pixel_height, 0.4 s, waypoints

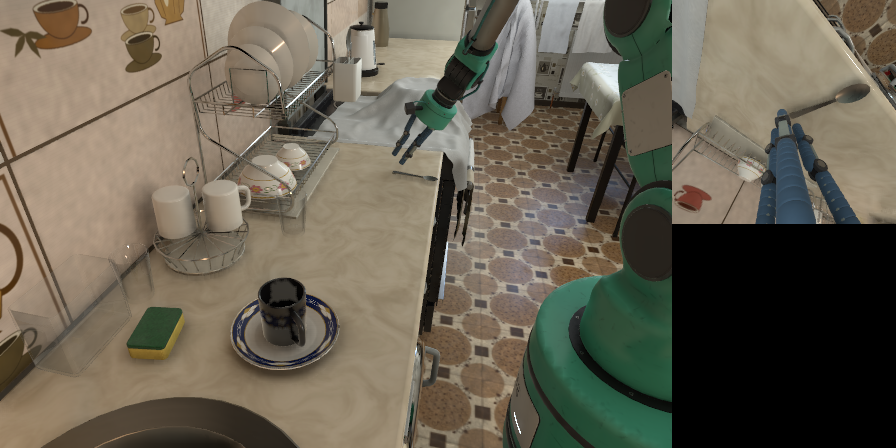R 192 552 1258, -44 87 20, 82 49 -29, 26. Camera 607, 0 53 85, 100 0 0

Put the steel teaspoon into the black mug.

R401154052497507505500
